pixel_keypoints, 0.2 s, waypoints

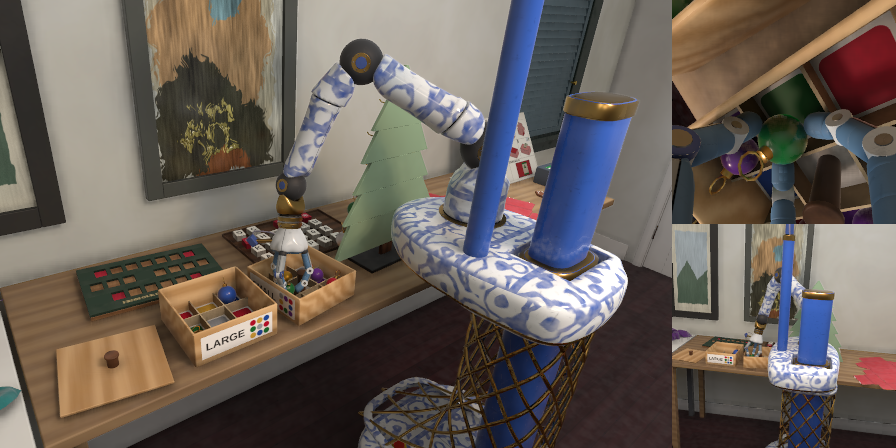R -120 155 1187, -5 99 14, 29 -12 95, 35, tips 0 -27 147, 22 13 146, -21 11 146. Base. Camera 707, 6 -90 -43

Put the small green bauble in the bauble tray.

R453521500447597497456588503t500499499i502501499m497502501 B500500500
